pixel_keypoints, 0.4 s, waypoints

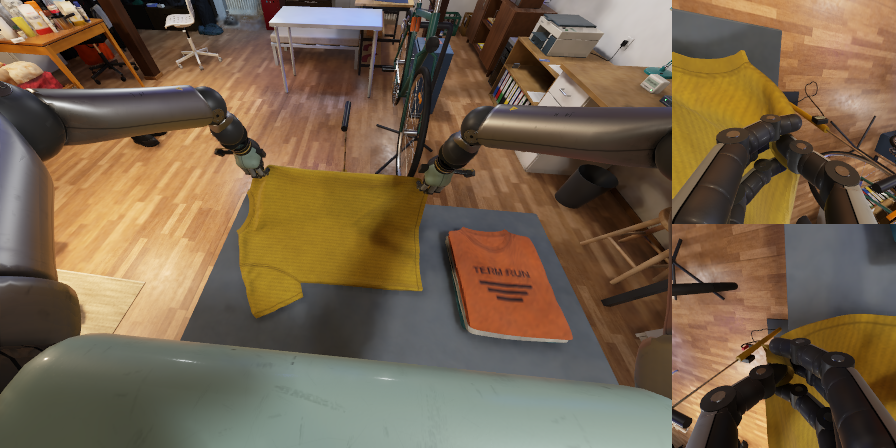R 303 -134 772, 4 19 98, -8 98 -19, 0, tips 0 -6 143, 23 -3 143, 0 11 148, -23 -6 144. L -262 -193 800, 4 19 98, 9 -98 18, 0, tips 0 2 144, 23 6 142, 0 -15 149, -23 0 145. Base. Head 5 55. Camera 733, 0 -57 -82

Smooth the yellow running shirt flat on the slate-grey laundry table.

R598423567584436558584444560t500514492i500498499m500487495r500497497 L417397566430413557429421559t500484490i500500500m500518493r500506497 B500500500
